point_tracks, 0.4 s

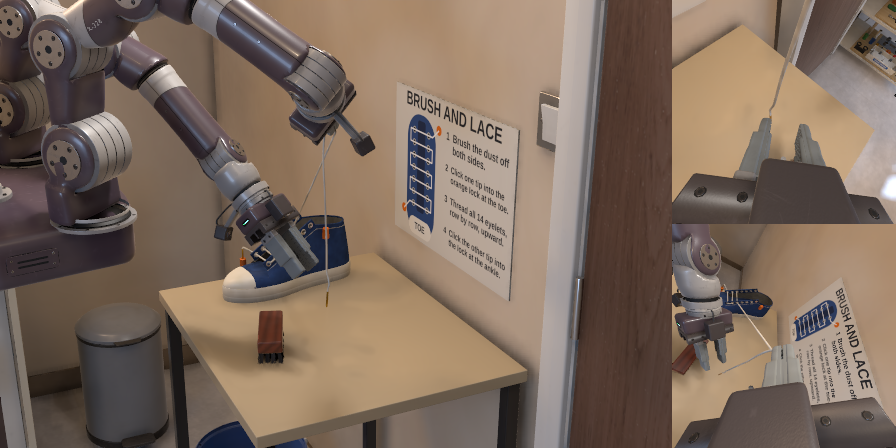R -13 -152 1457, 6 15 99, 60 -79 9, 0. L -56 68 1588, 60 79 -12, -54 30 -79, 30. Base. Camera 782, -1 -94 -35
0: (320.4, 100.9, 1.338)
1: (322.5, 128.2, 1.456)
2: (330.5, 117.7, 1.458)
10: (258.5, 207.0, 1.602)
11: (292.6, 269.2, 1.569)
12: (309.7, 259.2, 1.608)
base: (0.000, 0.000, 0.000)

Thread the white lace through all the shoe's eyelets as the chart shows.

0: (320.3, 100.8, 1.338)
1: (322.6, 128.0, 1.455)
2: (330.5, 117.7, 1.457)
10: (258.5, 207.1, 1.602)
11: (292.6, 269.2, 1.569)
12: (309.8, 259.3, 1.608)
